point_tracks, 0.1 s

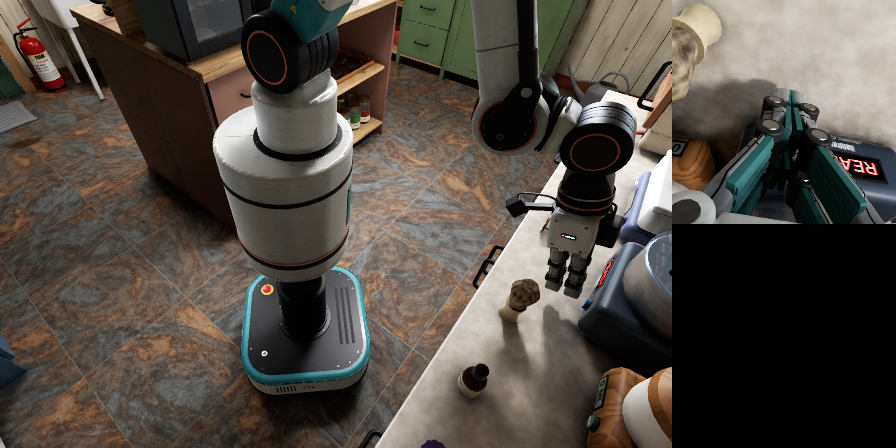R 372 96 574, 21 79 58, 68 -54 50, 0. Camera 539, 1 -67 -74
0: (576.8, 223.7, 0.505)
1: (561.1, 285.5, 0.569)
2: (565.5, 277.8, 0.579)

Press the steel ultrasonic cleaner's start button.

0: (580.4, 227.8, 0.505)
1: (564.0, 289.2, 0.569)
2: (568.3, 281.4, 0.579)
